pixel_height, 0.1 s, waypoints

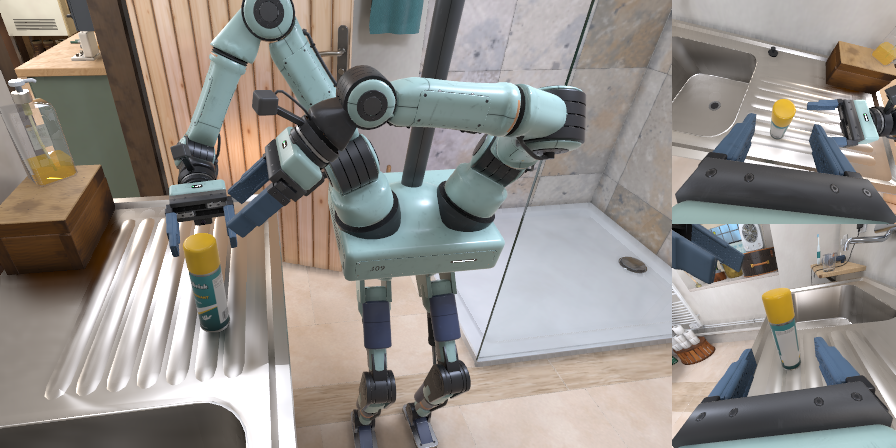R -208 423 560, 28 24 -93, -96 0 -29, 82. L -124 314 495, -74 66 -15, -19 0 98, 75. Camera 529, 1 56 83, 100 -2 0

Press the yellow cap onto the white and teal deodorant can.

done
